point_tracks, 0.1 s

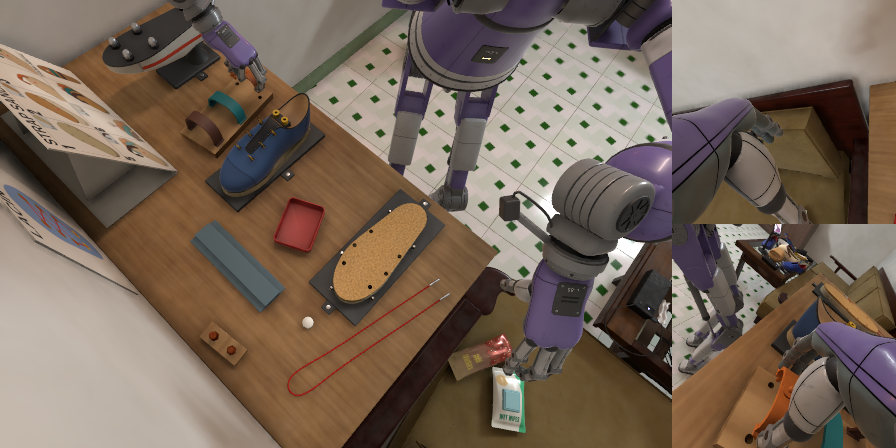R -214 -350 940, -5 38 92, 84 52 -17, 70, tips 15 1 125, 23 86 126, 6 86 126, -10 41 57. L 245 142 554, -5 38 92, 8 -92 39, 96, tips 15 12 123, 21 -106 124, 4 -106 125, -13 -107 122. Base. Camera 814, 5 -38 -92
0: (236.1, 34.5, 0.829)
1: (230.2, 67.3, 0.947)
2: (260.4, 84.7, 0.932)
3: (0.015, 0.001, 0.125)
4: (0.023, 0.086, 0.126)
5: (0.006, 0.086, 0.126)
6: (-0.010, 0.041, 0.057)
10: (558.4, 308.9, 0.444)
11: (506.2, 284.0, 0.577)
12: (513.6, 368.4, 0.532)
13: (0.015, 0.012, 0.123)
14: (0.021, -0.106, 0.124)
15: (0.004, -0.106, 0.125)
16: (-0.013, -0.107, 0.122)
base: (0.000, 0.000, 0.000)

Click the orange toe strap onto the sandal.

0: (235.7, 22.1, 0.782)
1: (232.2, 59.7, 0.899)
2: (258.6, 74.9, 0.886)
3: (0.015, 0.017, 0.125)
4: (0.023, 0.078, 0.126)
5: (0.006, 0.078, 0.125)
6: (-0.010, 0.042, 0.056)
10: (558.5, 309.1, 0.444)
11: (506.3, 284.1, 0.577)
12: (513.6, 368.4, 0.532)
